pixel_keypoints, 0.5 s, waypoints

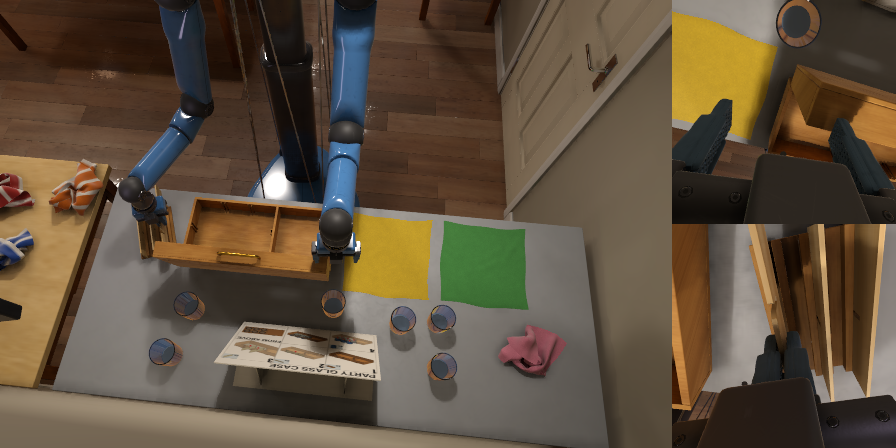R -578 -10 1482, 0 39 92, -96 25 -10, 8. L 0 89 1210, 0 39 92, -100 1 0, 94. Base. Camera 2255, 0 -39 -92

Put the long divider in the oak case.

R307452472325477474320479474 L499524500
